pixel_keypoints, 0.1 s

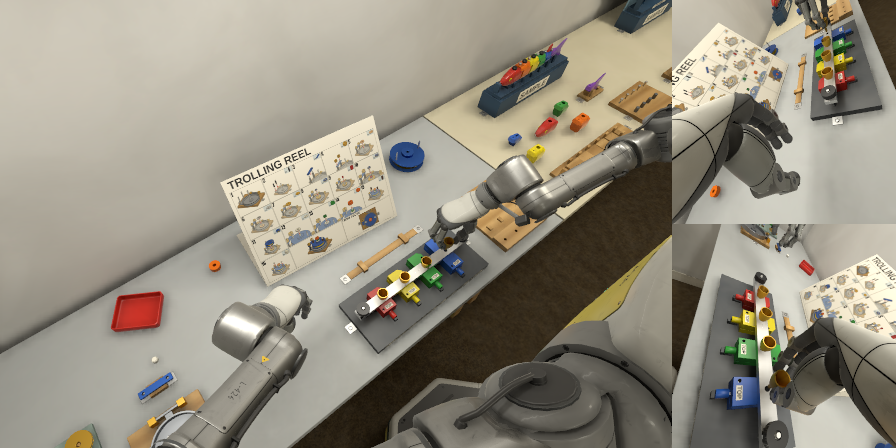R 282 42 1020, 1 58 81, -99 11 -7, 18, tips 16 33 134, 26 68 135, 6 67 135, -11 47 60. L -88 211 859, 1 58 81, -39 75 -53, 40, tips 14 -22 134, 26 -78 136, 7 -79 135, -11 -43 71. Base. Camera 952, -1 -58 -81

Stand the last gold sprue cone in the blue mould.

R622482503615524502606526503t499514496i499493498m500494497r500500500 L452611500450669498465627502t500500500i500500500m500500500r500500500 B500500500
